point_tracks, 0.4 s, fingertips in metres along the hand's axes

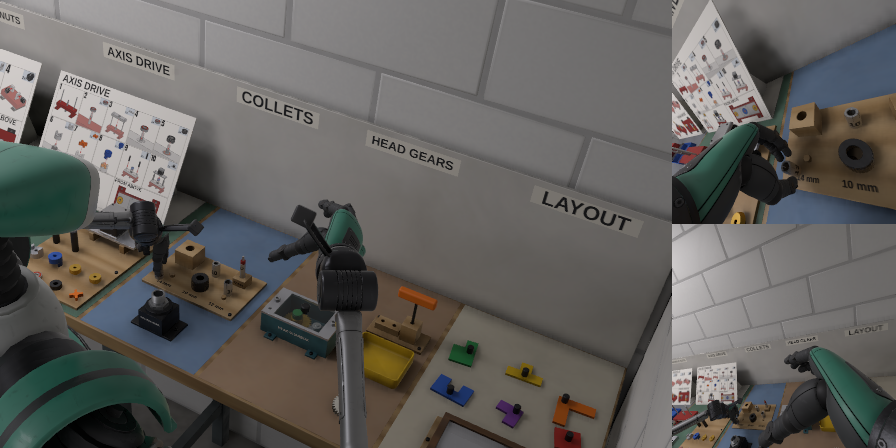R -50 10 1152, -62 2 78, 62 -60 51, 96, tips 15 -12 123, 21 106 124, 4 106 125, -13 107 122, -28 104 102. L -396 91 1745, -11 81 57, 8 58 -81, 29, tips 15 -25 125, 24 -68 125, 6 -69 125, -10 -40 66, -22 -39 59. Base. Camera 1148, 10 -82 -57
0: (353.2, 229.0, 1.058)
1: (275.4, 254.6, 1.122)
2: (325.7, 206.8, 1.181)
3 thumb: (0.015, -0.012, 0.123)
4 index: (0.021, 0.106, 0.124)
5 middle: (0.004, 0.106, 0.125)
6 ring: (-0.013, 0.107, 0.122)
7 little: (-0.028, 0.104, 0.102)
10: (156.9, 220.1, 1.676)
11: (156.9, 270.7, 1.726)
12: (159.2, 257.1, 1.765)
13 thumb: (0.015, -0.025, 0.125)
14 index: (0.024, -0.068, 0.125)
15 middle: (0.006, -0.069, 0.125)
16 ring: (-0.010, -0.040, 0.066)
17 little: (-0.022, -0.039, 0.059)
base: (0.000, 0.000, 0.000)

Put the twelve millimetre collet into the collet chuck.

0: (353.1, 229.1, 1.058)
1: (275.3, 254.7, 1.122)
2: (325.7, 206.9, 1.181)
10: (156.9, 220.1, 1.676)
11: (157.2, 268.6, 1.731)
12: (158.8, 259.1, 1.759)
13 thumb: (0.015, -0.034, 0.125)
14 index: (0.024, -0.062, 0.125)
15 middle: (0.006, -0.061, 0.125)
16 ring: (-0.010, -0.040, 0.067)
17 little: (-0.021, -0.039, 0.059)
